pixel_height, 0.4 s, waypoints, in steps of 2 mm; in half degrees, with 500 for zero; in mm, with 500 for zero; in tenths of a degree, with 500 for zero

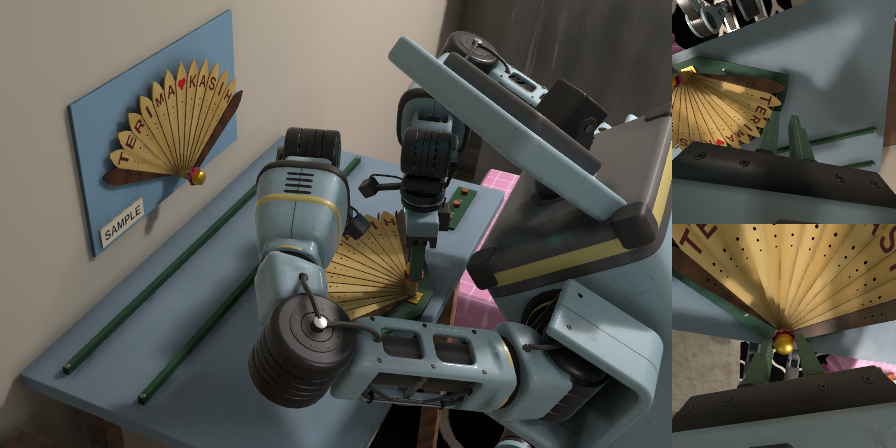R 152 819 1079, 0 100 0, 2 0 100, 33. L -15 756 958, 0 100 1, -82 1 -58, 14. Base. Camera 1700, 2 57 82, 100 -3 0

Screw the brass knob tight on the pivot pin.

R413263441501396499500 L310277472 B500500500
